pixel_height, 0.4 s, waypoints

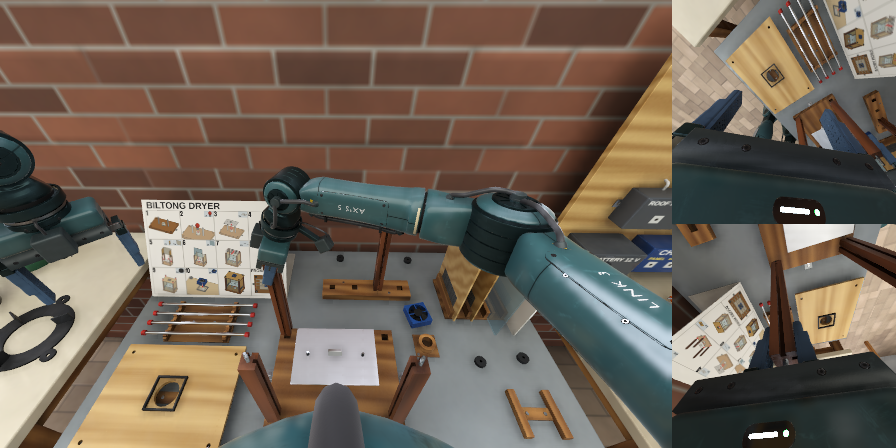R -135 428 355, -29 96 0, -3 -1 -100, 26. L -388 340 276, 0 100 0, 77 0 63, 110. Base. Head 0 40. Camera 712, 0 64 77, 100 0 0

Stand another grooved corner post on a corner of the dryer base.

R269273280500500500486 L093275372500500500500 B500500500 E500500
